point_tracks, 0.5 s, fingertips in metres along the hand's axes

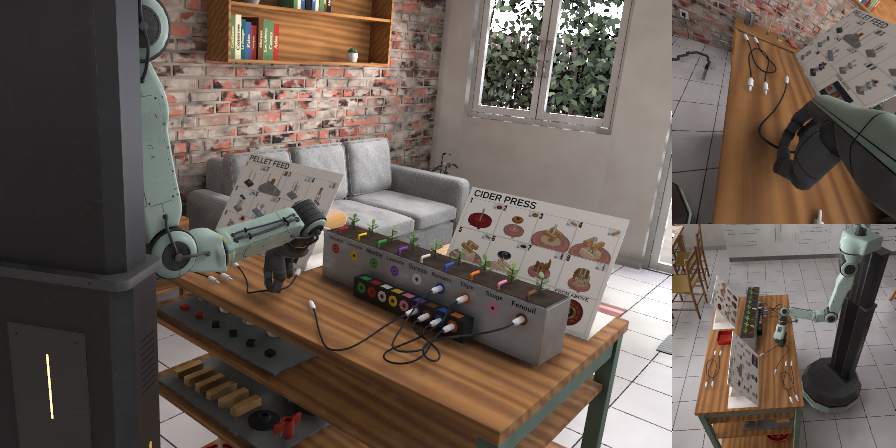R -162 169 1552, -19 95 24, -28 -28 92, 0, tips 23 46 130, 26 61 131, 9 54 76, -14 52 67. Base. Camera 1468, 5 -96 -28
0: (278.8, 245.1, 1.524)
1: (271.3, 291.5, 1.543)
2: (269.9, 288.4, 1.562)
3 thumb: (0.023, 0.046, 0.130)
4 index: (0.026, 0.061, 0.131)
5 middle: (0.009, 0.054, 0.076)
6 ring: (-0.014, 0.052, 0.067)
base: (0.000, 0.000, 0.000)

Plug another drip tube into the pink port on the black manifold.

0: (279.4, 253.6, 1.518)
1: (272.1, 300.2, 1.536)
2: (270.6, 297.0, 1.555)
3 thumb: (0.024, 0.057, 0.123)
4 index: (0.027, 0.051, 0.124)
5 middle: (0.009, 0.054, 0.075)
6 ring: (-0.014, 0.052, 0.068)
